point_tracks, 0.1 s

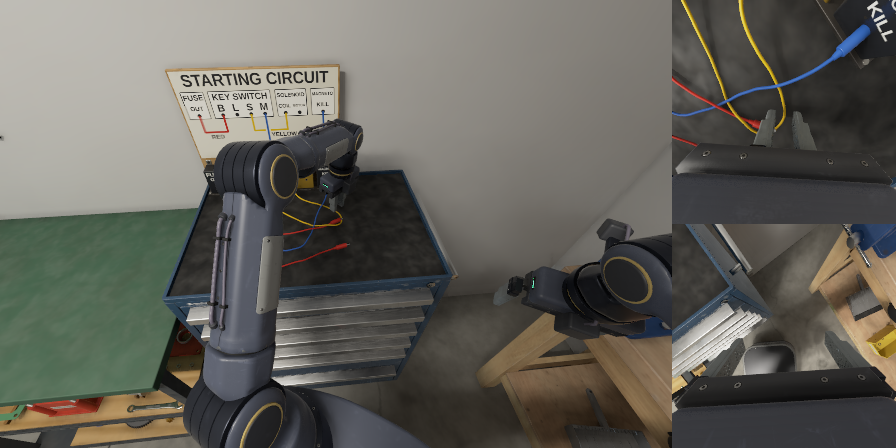R 332 143 438, 15 45 88, 91 30 -30, 110. L 3 -57 796, -8 66 75, 67 -52 53, 22. Base. Head 25 45. Camera 559, 0 -71 -71
0: (589.9, 295.8, 0.332)
1: (495.7, 295.9, 0.457)
2: (586.6, 327.6, 0.418)
10: (339.7, 171.1, 0.707)
11: (340.7, 200.2, 0.808)
12: (331.2, 207.2, 0.785)
base: (0.000, 0.000, 0.000)
head: (0.442, 0.785)

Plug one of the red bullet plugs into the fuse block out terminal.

0: (590.1, 295.9, 0.332)
1: (495.8, 296.0, 0.457)
2: (586.8, 327.8, 0.418)
10: (339.6, 176.6, 0.718)
11: (340.3, 204.4, 0.820)
12: (331.2, 211.6, 0.797)
